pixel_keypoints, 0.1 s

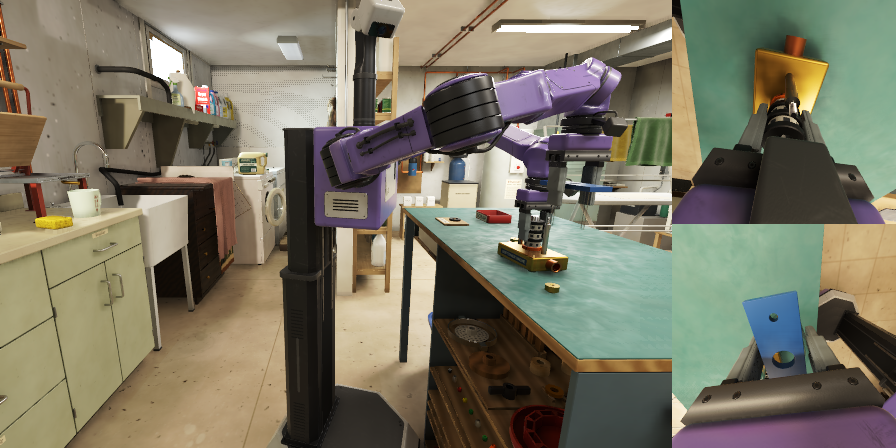R 461 -49 671, 0 98 22, -99 2 -12, 58. L 528 30 916, 0 98 22, 99 -2 11, 46. Base. Camera 307, 0 -98 -22

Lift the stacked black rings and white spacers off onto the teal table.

R742367500749461500715461501 L701434494706502493686501494 B500500500
